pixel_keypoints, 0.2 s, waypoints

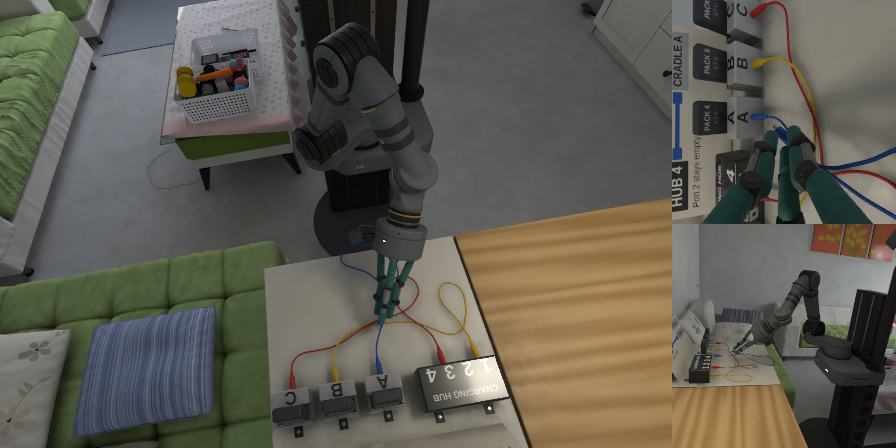R 101 187 752, -15 95 27, -69 -30 66, 13. Base. Camera 1582, -9 -50 -86

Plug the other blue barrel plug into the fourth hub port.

R574579484580660486571657471 B500500500
